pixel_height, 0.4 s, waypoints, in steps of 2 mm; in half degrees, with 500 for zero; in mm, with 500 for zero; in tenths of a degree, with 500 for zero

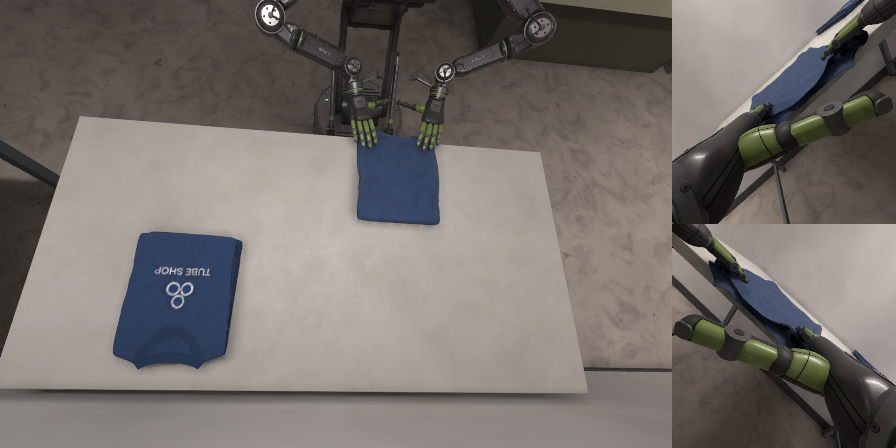R 196 982 670, 11 92 -38, 24 -40 -89, 96, tips 123 3 33, 27 144 96, 4 153 102, -18 146 97, -39 125 83. L 409 979 670, -9 92 -38, 22 39 89, 96, tips 123 -4 34, 27 -142 98, 5 -152 103, -18 -145 97, -38 -125 83. Base. Camera 1740, 9 95 31, 100 -10 0

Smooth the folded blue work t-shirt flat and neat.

R362133379500501500500t500499500i500499501m501498502r500500500l500500501 L419136381500500499500t500501499i500501501m500502502r500500500l500500501
